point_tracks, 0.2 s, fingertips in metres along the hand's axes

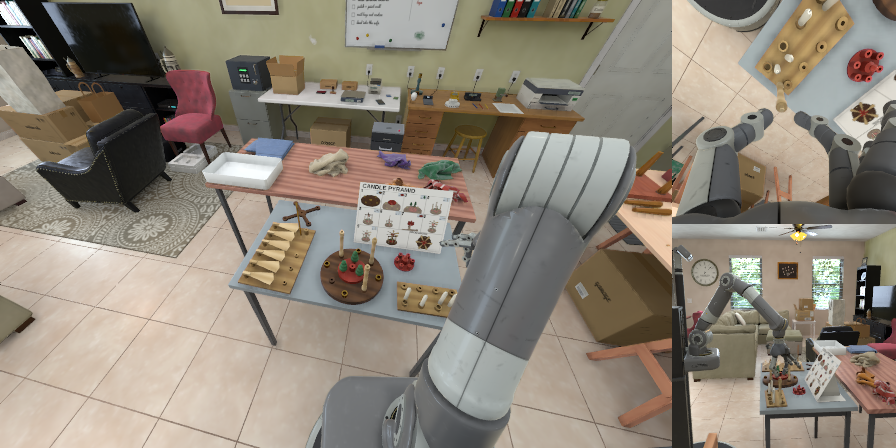R 463 147 787, -3 68 73, -48 -65 59, 28, tips 0 -27 176, 30 124 157, 0 24 178, -30 125 157. Base. Head 1 44. Camera 863, 0 -71 -70
0: (494.4, 245.3, 0.700)
1: (481.8, 273.3, 0.773)
2: (469.7, 262.2, 0.802)
3 thumb: (0.000, -0.027, 0.176)
4 index: (0.030, 0.124, 0.157)
5 middle: (0.000, 0.024, 0.178)
6 ring: (-0.030, 0.125, 0.157)
base: (0.000, 0.000, 0.000)
head: (0.020, 0.774)

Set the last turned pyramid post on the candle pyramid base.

0: (493.2, 246.4, 0.703)
1: (481.0, 274.2, 0.777)
2: (468.9, 263.1, 0.805)
3 thumb: (0.000, -0.027, 0.175)
5 middle: (0.000, 0.025, 0.178)
